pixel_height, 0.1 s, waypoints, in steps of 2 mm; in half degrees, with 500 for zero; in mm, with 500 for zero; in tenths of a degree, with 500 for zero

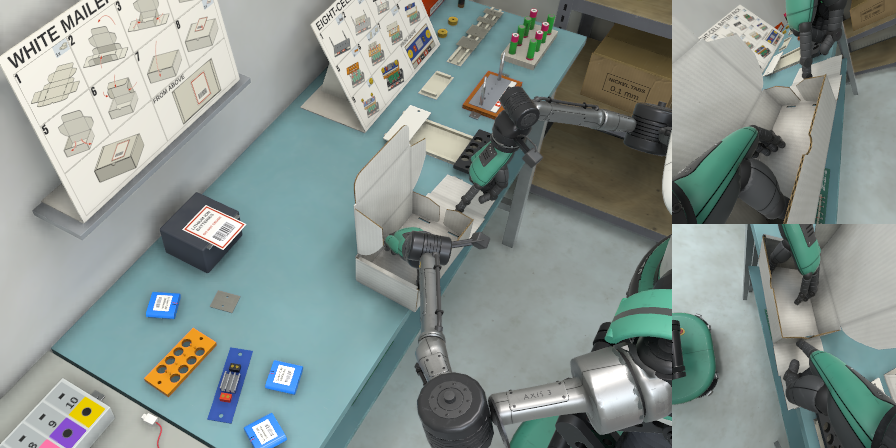R 329 1142 1077, 45 89 8, -87 46 -15, 0, tips 26 83 87, 24 144 97, 5 40 64, -10 38 59, -21 38 54. L 144 1196 933, 0 100 1, 19 1 -98, 84, tips 15 2 125, 21 -96 126, 4 -98 125, -12 -98 121, -27 -98 106. Base. Camera 2062, -1 75 66, 100 1 0

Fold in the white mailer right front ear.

R494204463501500493500t500500500i505504494m500500500r500499501l500500500 L413273427499500499501t501501500i500499500m500500501r500500500l500500500 B500500500
